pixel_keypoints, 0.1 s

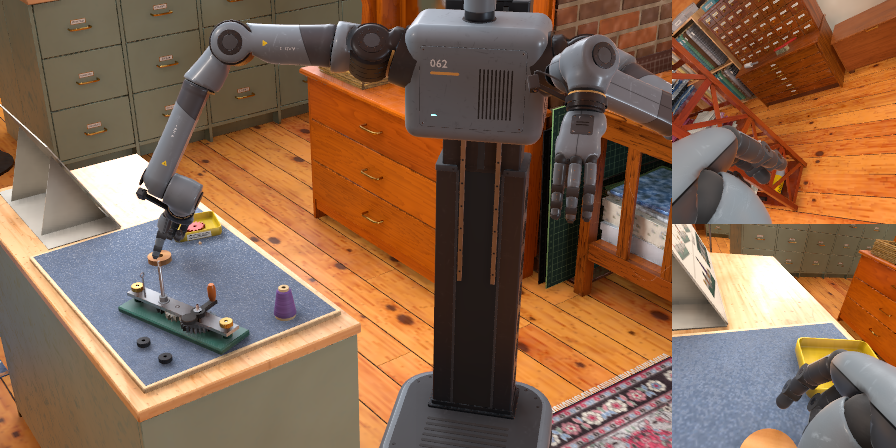R -412 49 2228, -39 83 39, 9 -39 92, 46, tips 16 4 124, 27 89 125, 6 44 75, -13 40 66. L 371 -45 1519, 4 89 45, 28 -44 85, 96, tips 17 13 122, 29 -106 123, 6 -107 125, -18 -107 121. Base. Camera 1094, -3 -89 -45

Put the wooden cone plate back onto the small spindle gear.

R343469502323540503329525500t500500500i500499500m500500500r500500500 L733353500 B500500500
